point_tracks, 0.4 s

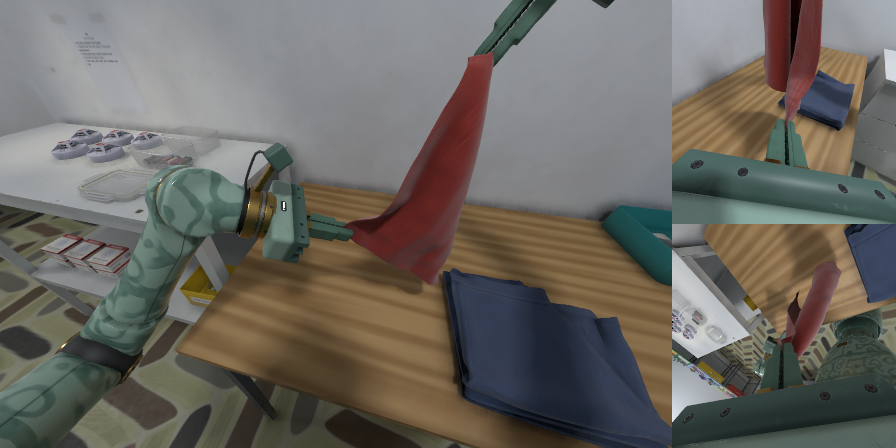R 172 -190 249, -50 63 59, 71 69 -14, 2. L 12 12 361, 87 19 46, 17 75 -64, 2. Base. Head 0 40. Camera 1264, 0 -77 -64
0: (627.4, -113.4, 0.177)
1: (481.6, 45.6, 0.250)
2: (497.9, 57.4, 0.247)
10: (267.3, 214.9, 0.306)
11: (343.5, 236.0, 0.354)
12: (341.0, 225.5, 0.368)
base: (0.000, 0.000, 0.000)
head: (0.001, 0.698)

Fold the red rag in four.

0: (614.4, -111.1, 0.177)
1: (479.1, 55.3, 0.262)
2: (496.1, 65.0, 0.255)
10: (249.9, 182.1, 0.295)
11: (324.6, 218.0, 0.352)
12: (323.4, 208.9, 0.365)
